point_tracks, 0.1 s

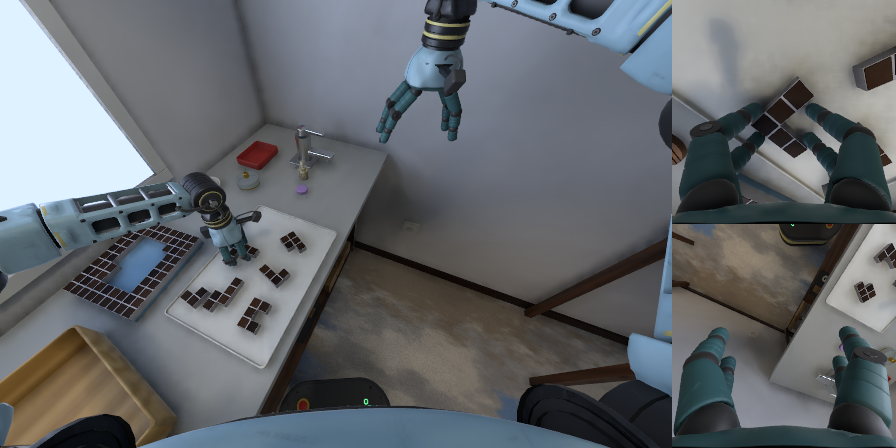R 156 -182 442, 0 63 78, -100 4 -3, 112, tips 19 -66 131, 19 66 131, -19 66 131, -19 -66 131. L -270 75 635, 0 62 78, 37 73 -58, 44, tips 19 30 131, 19 -30 131, -19 -30 131, -19 30 131. Base. Camera 1366, 0 -63 -78
0: (436.9, 54.9, 0.348)
1: (448.7, 128.2, 0.444)
2: (381.7, 130.2, 0.440)
3: (0.019, -0.066, 0.131)
4: (0.019, 0.066, 0.131)
5: (-0.019, 0.066, 0.131)
6: (-0.019, -0.066, 0.131)
10: (221.3, 223.0, 0.541)
11: (239.5, 259.1, 0.617)
12: (236.6, 240.9, 0.653)
13: (0.019, 0.030, 0.131)
14: (0.019, -0.030, 0.131)
15: (-0.019, -0.030, 0.131)
16: (-0.019, 0.030, 0.131)
base: (0.000, 0.000, 0.000)

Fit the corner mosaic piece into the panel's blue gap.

0: (436.9, 55.0, 0.348)
1: (448.6, 128.3, 0.444)
2: (381.7, 130.2, 0.440)
10: (221.3, 222.9, 0.541)
11: (239.3, 257.5, 0.620)
12: (236.8, 242.2, 0.651)
13: (0.019, 0.025, 0.131)
14: (0.019, -0.023, 0.131)
15: (-0.019, -0.023, 0.131)
16: (-0.019, 0.023, 0.131)
